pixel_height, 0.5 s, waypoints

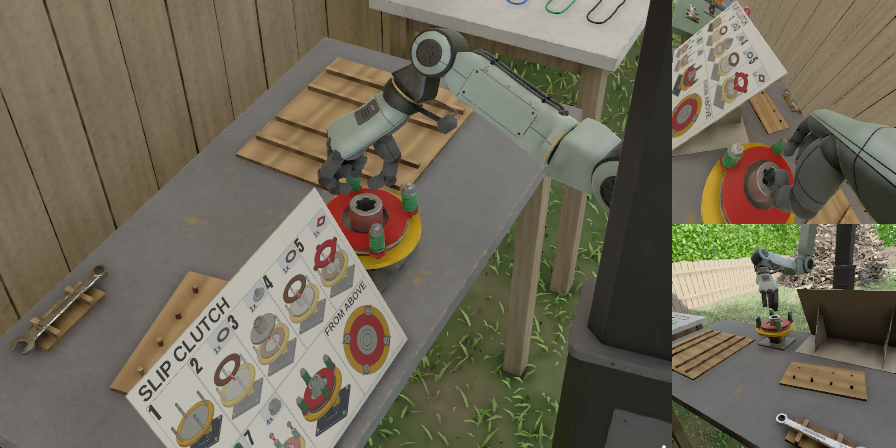R -26 984 1107, -6 100 -1, -98 -6 -19, 13, tips 22 34 129, 23 79 130, 8 52 89, -13 48 80. Base. Camera 1149, -4 69 72, 100 6 0

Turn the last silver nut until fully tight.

R332197161499422501501t500500499i500500500m500500500r500500500 B500500500
